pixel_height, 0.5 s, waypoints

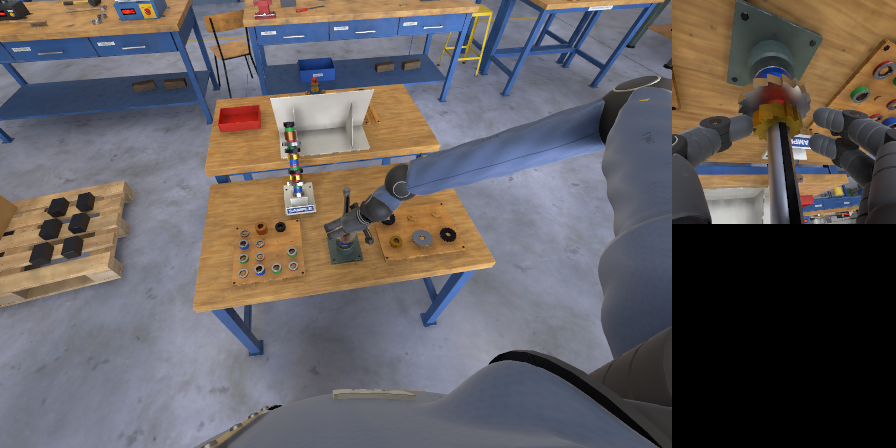R 22 808 595, -34 87 36, -87 -15 -47, 58, tips 0 -42 166, 15 38 166, -15 38 166. Base. Head -11 52. Camera 930, 0 79 61, 100 0 0

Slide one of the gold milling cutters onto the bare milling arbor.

R339235144497506498495t500503499i500497496m500497495 B500500501
